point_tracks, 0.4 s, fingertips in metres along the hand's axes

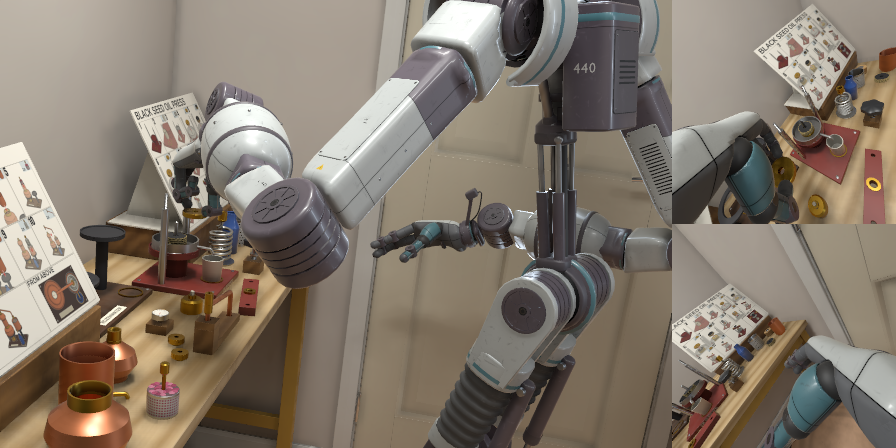R 130 64 1980, -85 42 -31, -39 -13 91, 119, tips 21 -14 152, 30 130 154, 6 130 154. L -274 -22 1659, -10 96 27, 73 25 -63, 24, tips 24 -27 134, 26 -88 136, 9 -55 79. Base. Camera 634, 11 -96 -26
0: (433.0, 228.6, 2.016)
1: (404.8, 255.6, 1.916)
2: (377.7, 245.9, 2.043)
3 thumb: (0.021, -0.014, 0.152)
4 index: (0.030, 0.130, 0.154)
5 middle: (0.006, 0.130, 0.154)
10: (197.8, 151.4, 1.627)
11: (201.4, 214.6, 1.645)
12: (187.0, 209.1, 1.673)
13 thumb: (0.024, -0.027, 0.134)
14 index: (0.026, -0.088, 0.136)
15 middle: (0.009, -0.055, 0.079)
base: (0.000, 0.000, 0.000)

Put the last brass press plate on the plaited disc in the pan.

0: (433.0, 228.7, 2.017)
1: (404.9, 255.7, 1.916)
2: (377.7, 246.1, 2.043)
5 middle: (0.006, 0.130, 0.155)
10: (189.1, 137.9, 1.717)
11: (190.5, 197.1, 1.740)
12: (181.2, 193.8, 1.758)
13 thumb: (0.025, -0.041, 0.130)
14 index: (0.028, -0.074, 0.130)
